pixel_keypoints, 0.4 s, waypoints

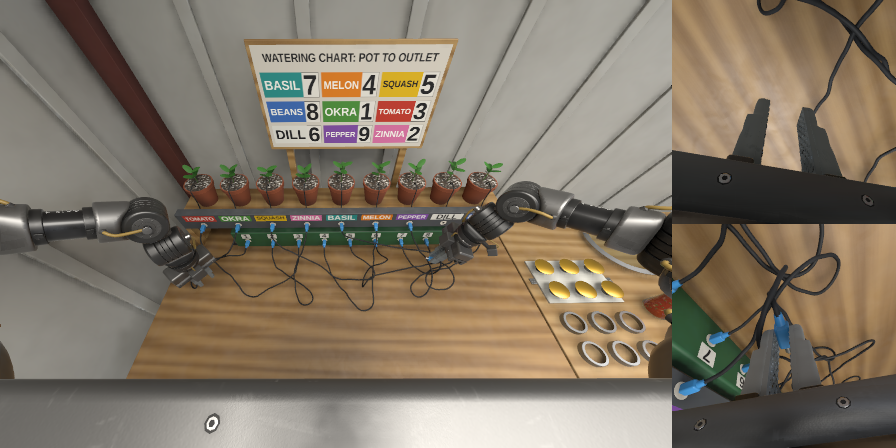R 316 107 719, -33 55 77, -13 78 -61, 12. L -405 167 692, -8 56 82, 64 -61 48, 27. Base. Head 0 52. Camera 780, 0 -62 -79

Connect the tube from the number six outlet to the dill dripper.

R634507500608525513604530528 L351555500 B500500500
